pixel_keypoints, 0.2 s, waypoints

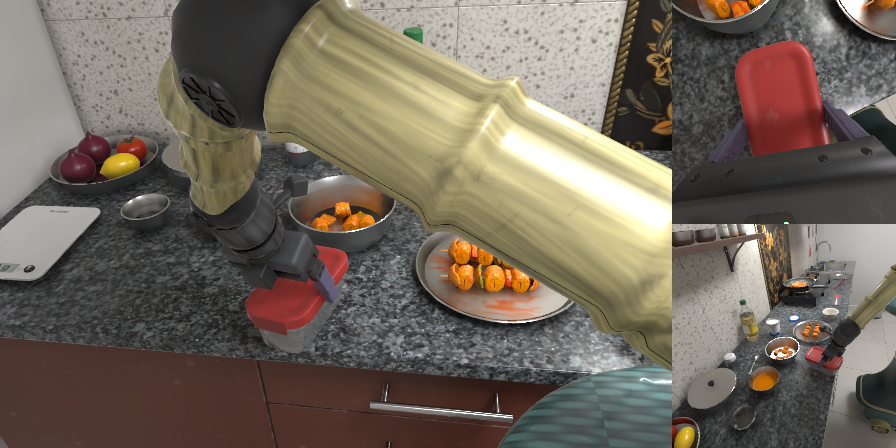R -56 87 797, 30 54 79, 89 13 -43, 97. Camera 583, -8 -82 -56

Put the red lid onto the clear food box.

R429534498427581500496607506
